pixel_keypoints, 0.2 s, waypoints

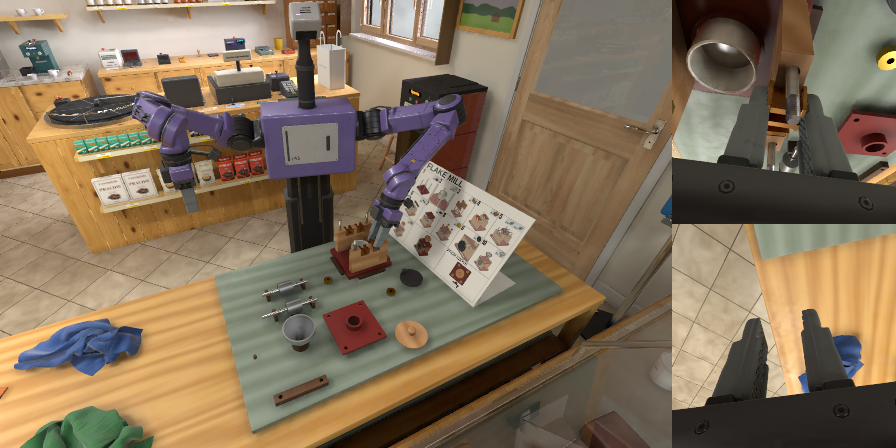R -381 -53 907, 1 81 59, 41 54 -74, 30. L 124 51 1082, -29 87 40, 42 49 -77, 26. Base. Camera 816, -1 -81 -59

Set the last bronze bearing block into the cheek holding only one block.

R343407500355462500357476500 L554477503540529513538523494 B500500500
